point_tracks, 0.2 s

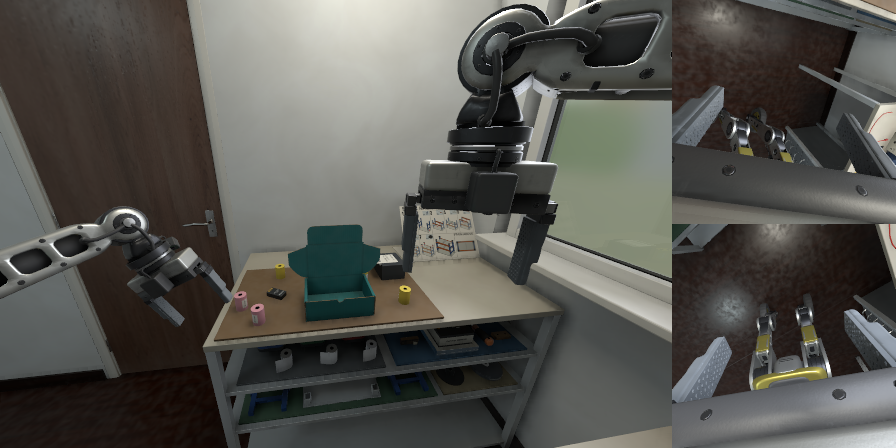R 149 50 269, 0 95 32, 97 7 -21, 110. L -281 175 468, 43 82 38, 90 -44 -8, 110. Base. Head 13 19. Camera 565, 0 -95 -32
0: (480.2, 161.2, 0.230)
1: (403.2, 259.1, 0.283)
2: (521.9, 271.1, 0.255)
10: (158.2, 263.7, 0.421)
11: (227.1, 293.9, 0.463)
12: (174.0, 319.2, 0.472)
base: (0.000, 0.000, 0.000)
head: (0.225, 0.325)

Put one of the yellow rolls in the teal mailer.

10: (178.1, 264.6, 0.441)
11: (240.2, 297.0, 0.479)
12: (189.0, 316.5, 0.495)
